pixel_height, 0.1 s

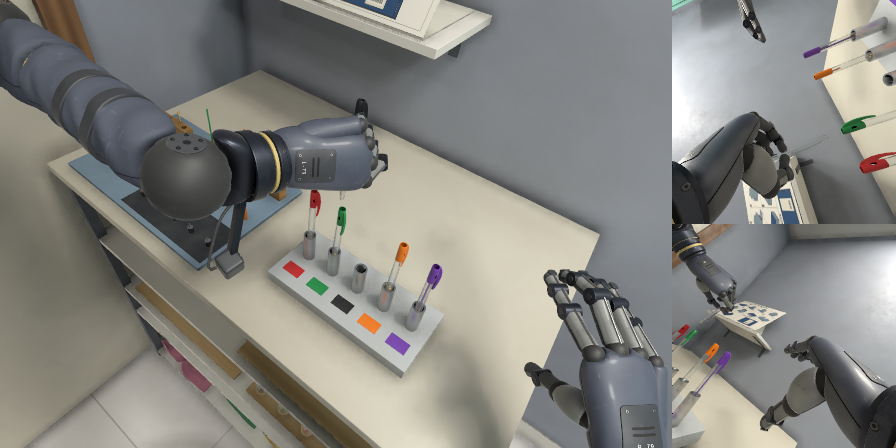R 257 372 215, -6 43 90, -3 -90 43, 96, tips 15 -12 123, 21 106 124, 4 106 125, -13 107 122, -28 104 102. L 46 293 409, 28 30 91, -96 10 26, 0, tips 17 -36 107, 19 -53 108, 6 -44 64, -10 -42 58, -22 -41 52. Base. Camera 553, 6 72 69, 100 -8 0

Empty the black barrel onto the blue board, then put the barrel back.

R545327180t500500500i500500500m500500500r500500500l500500500 L355146260500501500501t501496498i500505497m500500500r500501500l501500500 B500500500
